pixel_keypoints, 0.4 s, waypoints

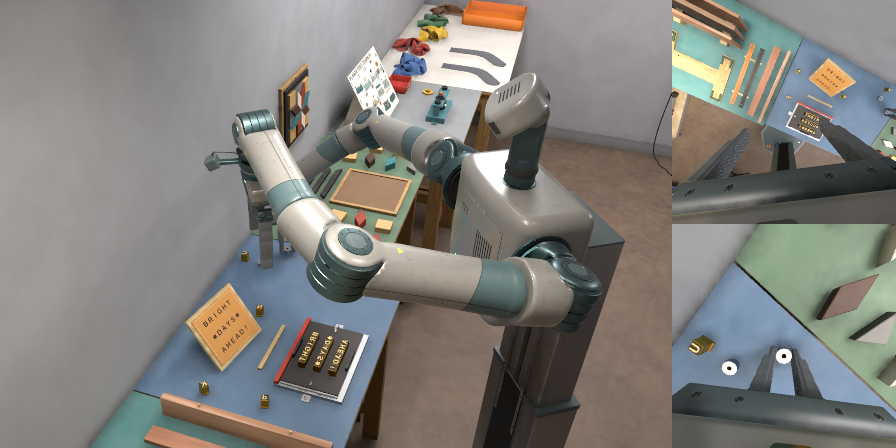R -165 84 2214, -3 82 57, 96 -13 24, 27. L -157 39 1363, -3 82 57, -26 -56 79, 128. Base. Camera 1359, 3 -82 -57

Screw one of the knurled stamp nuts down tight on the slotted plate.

R452480476450526478456524476 L422453499418497499431558499 B500500500
